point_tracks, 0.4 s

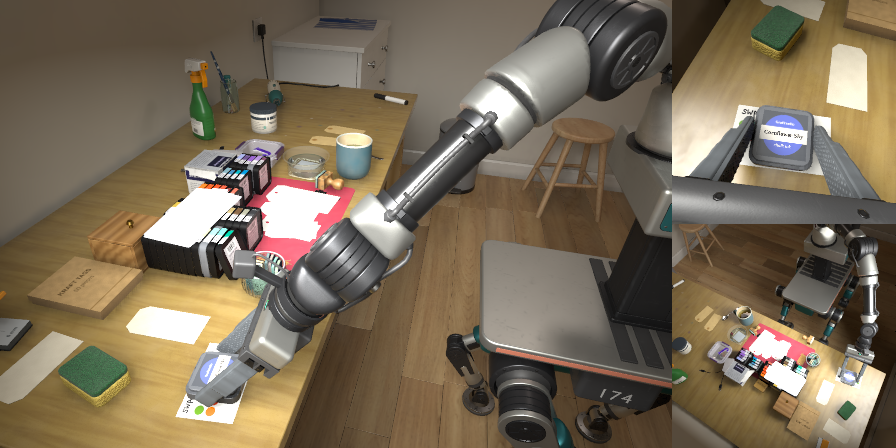R -163 203 641, -64 60 48, 12 -54 83, 74. Camera 542, 2 -84 -55
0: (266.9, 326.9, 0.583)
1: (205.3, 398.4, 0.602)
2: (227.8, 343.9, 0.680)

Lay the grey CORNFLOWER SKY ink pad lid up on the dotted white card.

0: (266.9, 326.5, 0.583)
1: (207.0, 395.1, 0.606)
2: (227.1, 346.4, 0.676)
